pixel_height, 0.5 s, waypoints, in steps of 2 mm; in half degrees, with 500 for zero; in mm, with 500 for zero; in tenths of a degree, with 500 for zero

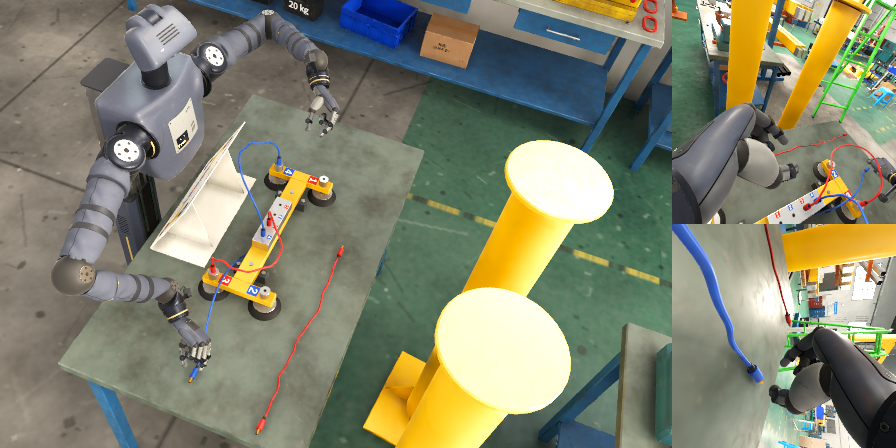R -228 1606 751, -11 74 -67, 95 -12 -29, 16, tips 15 26 124, 15 71 126, 6 44 74, -10 40 66, -22 39 59. L 73 1246 1349, -39 57 -72, -88 0 48, 15, tips 14 -25 125, 15 -67 125, 6 -43 74, -10 -40 66, -21 -39 59. Base. Camera 2478, 8 78 62, 99 -11 0

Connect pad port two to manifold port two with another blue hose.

R193371415500494500501t500500500i500500500m500500500r500500500l500500500 L315129616500500500501t499500500i500500500m500500500r500500500l500500500
